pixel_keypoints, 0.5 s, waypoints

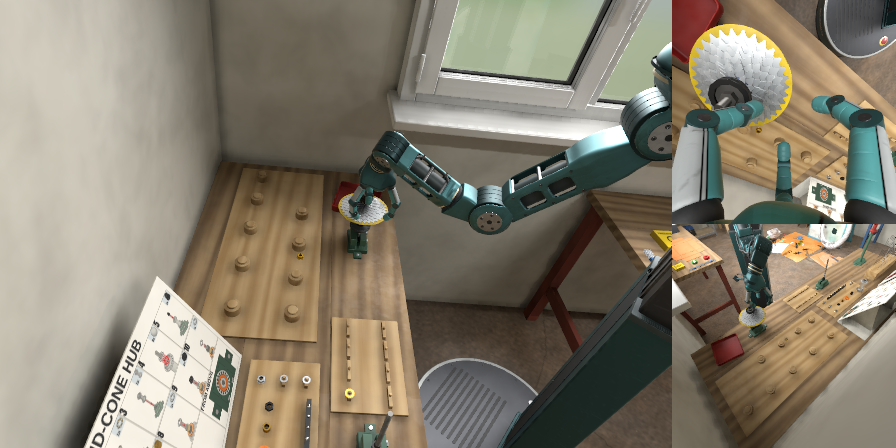R 92 -39 1154, -10 74 66, 7 67 -74, 68, tips 0 -36 151, 39 23 153, -39 23 152. Base. Camera 914, 11 -74 -66

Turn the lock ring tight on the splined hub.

R528413513519451515522485509t500481502i499500499m500500500 B500500500
